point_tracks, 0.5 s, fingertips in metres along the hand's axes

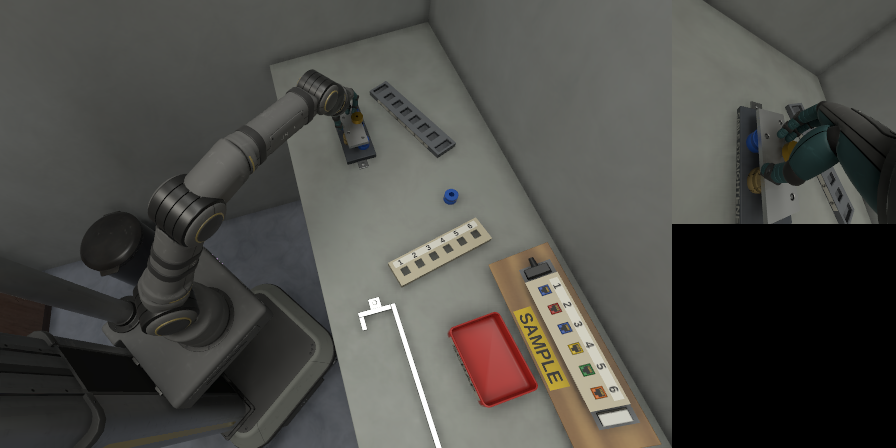R 21 -254 864, 12 43 90, 43 -84 34, 40, tips 13 15 104, 17 65 105, 3 70 106. Base. Camera 1536, -12 -43 -90
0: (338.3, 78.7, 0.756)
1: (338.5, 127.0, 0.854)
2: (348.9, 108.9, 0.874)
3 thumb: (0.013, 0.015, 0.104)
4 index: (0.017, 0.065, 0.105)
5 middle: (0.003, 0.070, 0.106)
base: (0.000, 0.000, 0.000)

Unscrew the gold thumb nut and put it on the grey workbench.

0: (352.1, 75.6, 0.757)
1: (351.0, 123.7, 0.855)
2: (360.3, 107.0, 0.874)
3 thumb: (0.012, 0.016, 0.104)
4 index: (0.017, 0.064, 0.105)
5 middle: (0.004, 0.063, 0.105)
